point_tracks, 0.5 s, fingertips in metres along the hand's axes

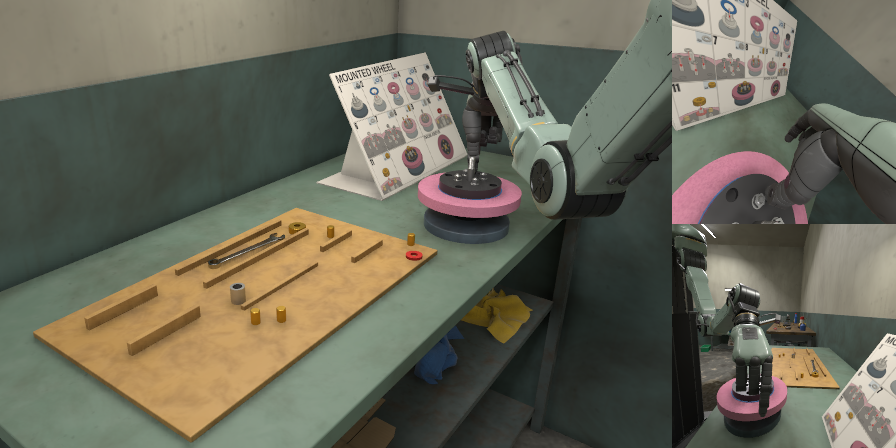R 288 -139 1224, 1 90 44, 30 -43 85, 54, tips 17 8 149, 20 110 150, 8 53 90, -13 49 79. Base. Camera 493, 0 -91 -41
0: (478.9, 99.1, 1.171)
1: (471.5, 162.2, 1.193)
2: (475.0, 150.5, 1.256)
3 thumb: (0.017, 0.008, 0.149)
4 index: (0.020, 0.110, 0.150)
5 middle: (0.008, 0.053, 0.090)
6 ring: (-0.013, 0.049, 0.079)
base: (0.000, 0.000, 0.000)

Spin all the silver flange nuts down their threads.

0: (493.7, 101.4, 1.156)
1: (486.0, 165.8, 1.175)
2: (488.8, 152.7, 1.243)
3 thumb: (0.019, 0.002, 0.148)
6 ring: (-0.013, 0.048, 0.079)
